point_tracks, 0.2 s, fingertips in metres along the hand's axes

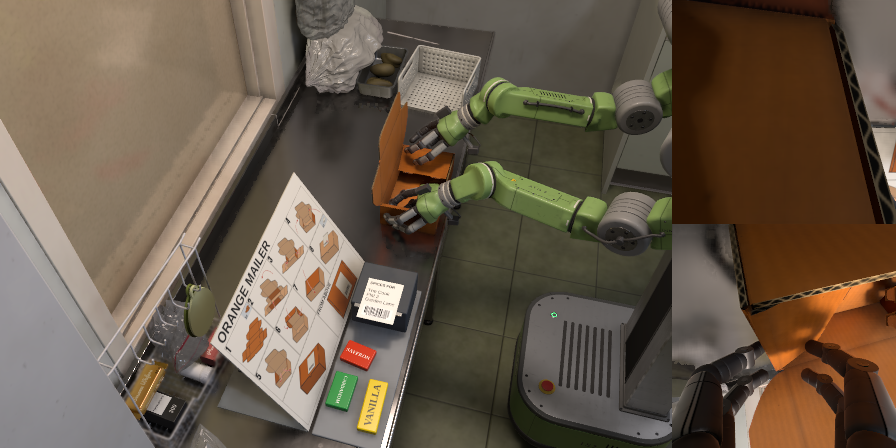R 205 -190 1646, -71 41 58, -32 55 -77, 43, tips 18 -27 147, 18 32 147, -18 28 147, -18 -27 147. L 137 -16 1559, -74 31 59, -21 73 -65, 2, tips 18 11 143, 18 -7 140, -18 -8 141, -18 10 143. Base. Camera 1998, -5 -66 -75
0: (453.6, 125.0, 1.576)
1: (418.0, 142.8, 1.670)
2: (412.6, 154.2, 1.621)
3 thumb: (0.018, -0.027, 0.147)
4 index: (0.018, 0.032, 0.147)
5 middle: (-0.018, 0.028, 0.147)
6 ring: (-0.018, -0.027, 0.147)
10: (433.2, 199.6, 1.488)
11: (391.0, 219.6, 1.552)
12: (392.4, 212.8, 1.567)
13 thumb: (0.018, 0.011, 0.143)
14 index: (0.018, -0.007, 0.140)
15 middle: (-0.018, -0.008, 0.141)
16 ring: (-0.018, 0.010, 0.143)
base: (0.000, 0.000, 0.000)

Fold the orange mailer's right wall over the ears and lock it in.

0: (450.8, 132.0, 1.576)
1: (416.5, 145.6, 1.676)
2: (411.2, 160.4, 1.633)
10: (432.6, 204.4, 1.495)
11: (391.2, 224.0, 1.561)
12: (392.5, 218.0, 1.574)
13 thumb: (0.018, -0.011, 0.130)
14 index: (0.018, 0.018, 0.126)
15 middle: (-0.018, 0.022, 0.122)
16 ring: (-0.018, -0.023, 0.121)
